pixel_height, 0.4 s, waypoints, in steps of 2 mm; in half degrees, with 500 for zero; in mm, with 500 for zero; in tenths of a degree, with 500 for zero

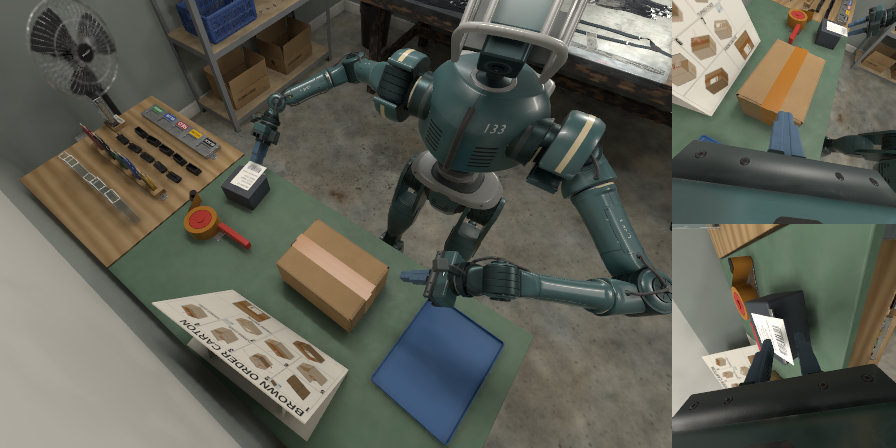R -310 882 819, -39 59 -71, 28 81 52, 31. L 141 719 298, -70 64 32, 41 -1 91, 0. Base. Camera 1830, -3 85 52, 100 3 0

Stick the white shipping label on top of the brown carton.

R255160473500500500469 L406276556 B500500500
